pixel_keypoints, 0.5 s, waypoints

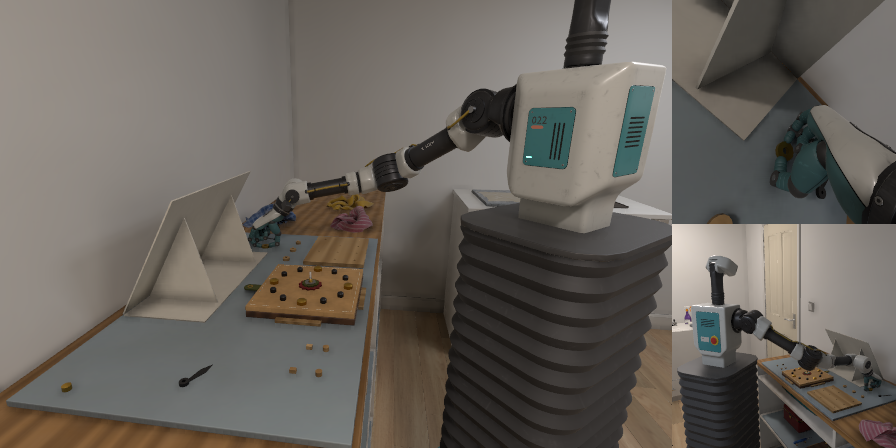R -239 82 1240, 0 96 28, -100 1 -3, 11, tips 18 28 107, 18 64 108, 7 44 66, -9 40 59, -21 40 54. Base. Camera 434, 0 -96 -28

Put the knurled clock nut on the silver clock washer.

R427475491433527492426527492t501505497i501493497m500501496r499502498l500501499 B500500500
